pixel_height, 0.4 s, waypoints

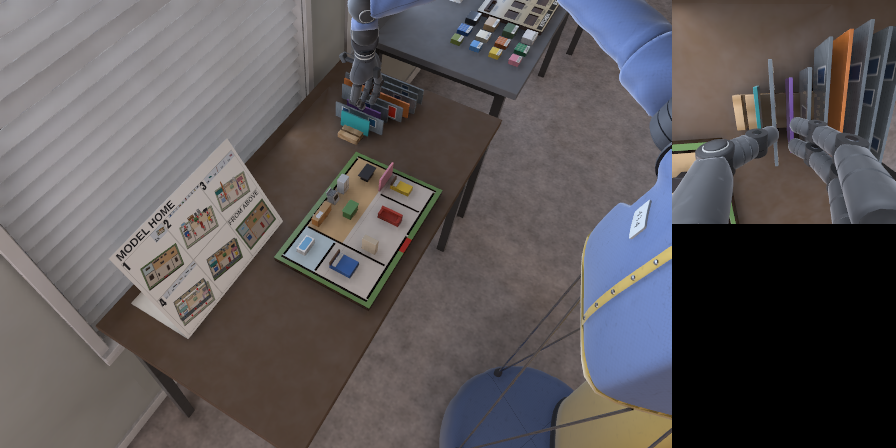R 99 1176 1283, 6 100 5, 60 -8 80, 13, tips 0 -18 176, 15 17 178, -15 17 178. Base. Camera 1285, 1 82 57, 100 -1 0

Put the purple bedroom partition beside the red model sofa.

R363098100501489501501t500501500i500500500m500500500 B500500500
